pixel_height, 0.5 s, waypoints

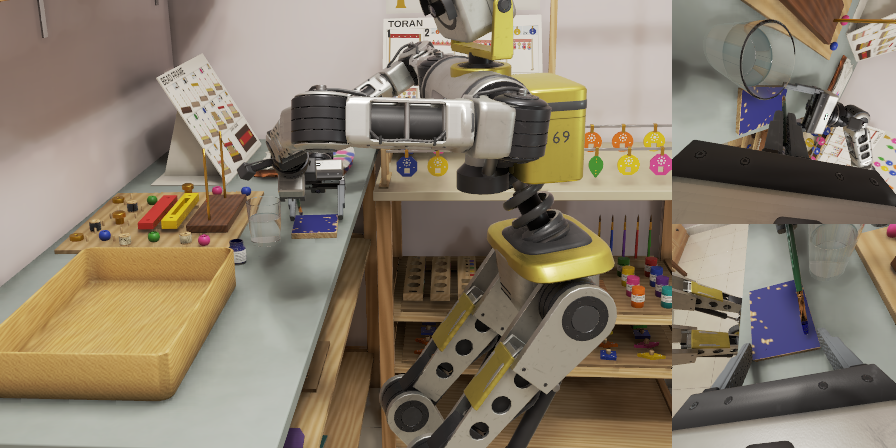R -63 574 1851, -3 67 -74, -100 0 3, 89. L -97 493 1747, 1 64 77, 2 -77 64, 5. Base. Camera 591, -1 31 95, 100 4 0

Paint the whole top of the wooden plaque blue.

R316213017500500500490 L296195088500499501495 B500500500
